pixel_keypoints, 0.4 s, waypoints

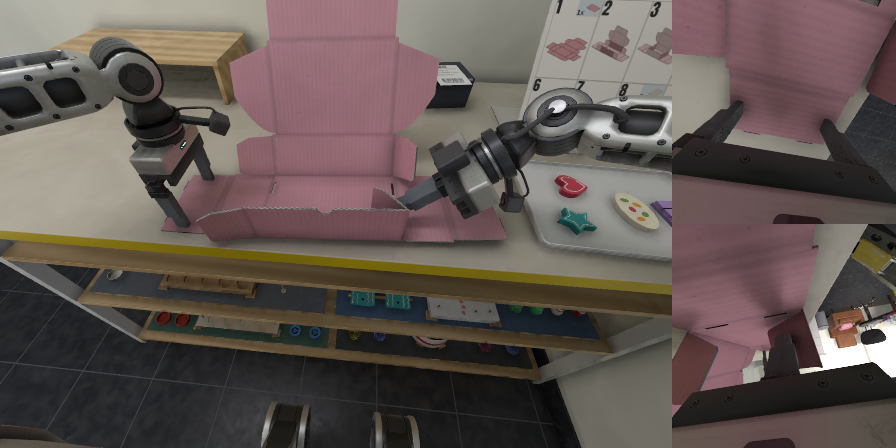R 98 -27 421, -76 44 48, 3 76 -65, 0. L -252 -50 491, 0 64 77, -5 76 -64, 108. Base. Head 5 50. Camera 357, 0 -64 -76

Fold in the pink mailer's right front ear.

R629411508552469501556486494 L331379521348502523373431513 B500500500 E501499
